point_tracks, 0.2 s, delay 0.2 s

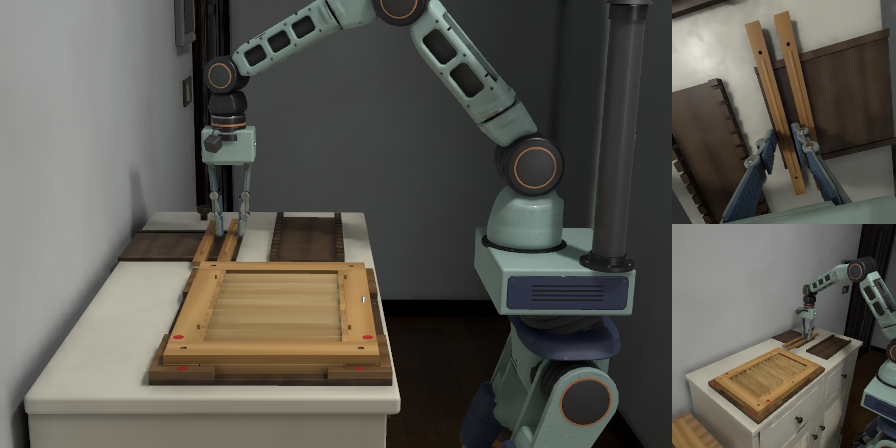R -198 0 1786, -1 97 25, -100 0 -2, 29. Base. Camera 480, 1 -97 -25
0: (228.4, 160.2, 1.756)
1: (242.7, 222.9, 1.787)
2: (216.8, 222.8, 1.786)
base: (0.000, 0.000, 0.000)

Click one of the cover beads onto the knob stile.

0: (228.6, 165.1, 1.758)
1: (242.9, 227.6, 1.788)
2: (217.1, 227.5, 1.787)
